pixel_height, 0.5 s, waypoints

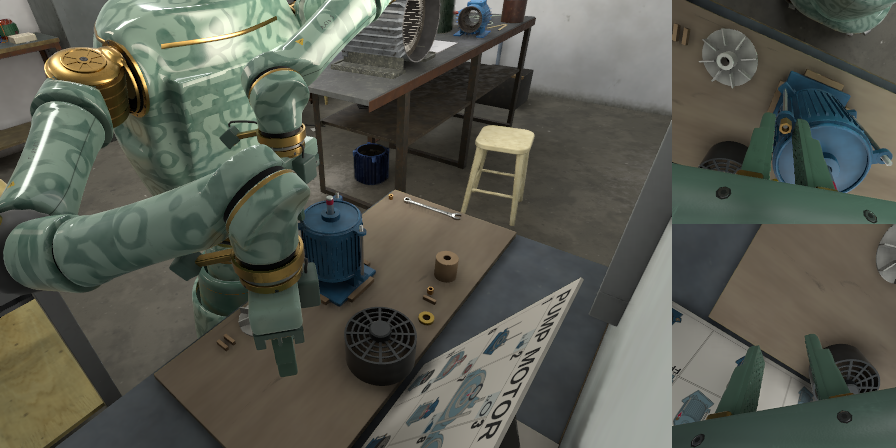R -80 401 316, -1 100 1, -17 -1 99, 39. L -90 384 562, 0 100 0, 51 0 86, 18. Base. Camera 553, -3 58 81, 100 5 0

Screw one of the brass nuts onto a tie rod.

R285347153 L292216170500500500491 B500500500
